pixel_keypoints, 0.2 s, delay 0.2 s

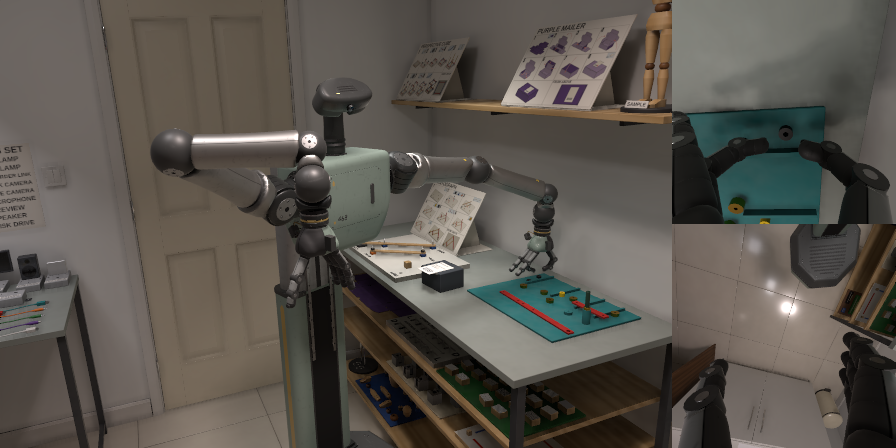R -37 143 1166, 5 96 27, 75 -21 63, 126, tips 0 -75 145, 23 74 147, 0 74 147, -23 74 147. L 768 180 2046, 2 96 27, 98 -8 20, 30, tips 0 24 129, 23 -101 130, 0 -23 130, -23 -101 131. Base. Camera 800, -5 -96 -27

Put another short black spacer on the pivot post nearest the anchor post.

R479518500 L703534504706577503694579503t500500500i500498499m500501501r500498498 B500500500
